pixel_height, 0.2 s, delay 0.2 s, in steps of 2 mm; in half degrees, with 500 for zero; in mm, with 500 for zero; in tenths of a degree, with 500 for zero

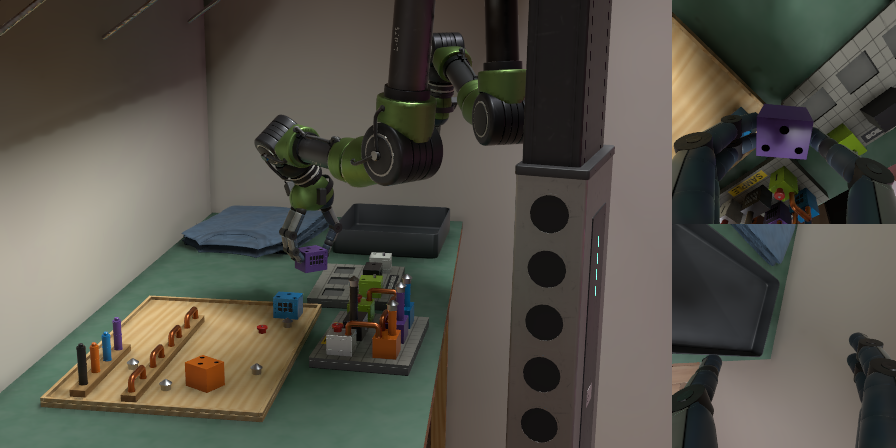R 200 387 2352, -21 67 71, -18 -74 64, 126, tips 0 -75 146, 12 74 147, -12 74 147. L -50 548 1912, -2 100 -2, 85 3 53, 45, tips 0 31 145, 12 -31 146, -12 -31 146. Base. Camera 1481, 0 25 97, 100 0 0

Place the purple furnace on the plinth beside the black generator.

R422132547t500500500i500500500m500500500 L331243464501428499485t500485496i500513497m500513497 B500500500
